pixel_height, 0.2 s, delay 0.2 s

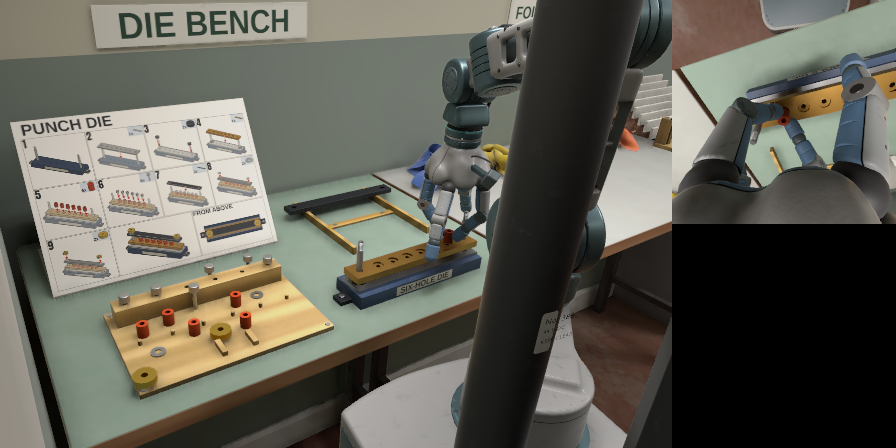R 217 439 876, 0 100 0, -89 0 46, 10, tips 0 -15 157, 97 0 156, 0 14 157, -109 0 151. Base. Camera 514, 2 44 90, 100 -4 0

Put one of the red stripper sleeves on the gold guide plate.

R447233068500500500490t500507496i500500500m500488494r500500500 B500500500
